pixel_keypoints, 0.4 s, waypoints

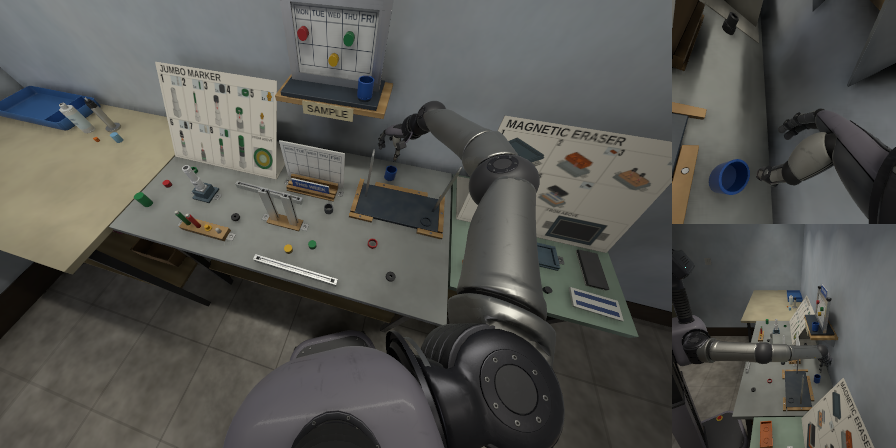R 178 -245 755, 0 51 86, -55 -72 43, 54, tips 13 6 105, 20 72 105, 5 72 105, -9 34 56. Base. Head -12 59. Camera 1409, 0 -52 -86

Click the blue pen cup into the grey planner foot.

R575353471571414469557389481t500500500i500500500m500501500r500500500 B500500500
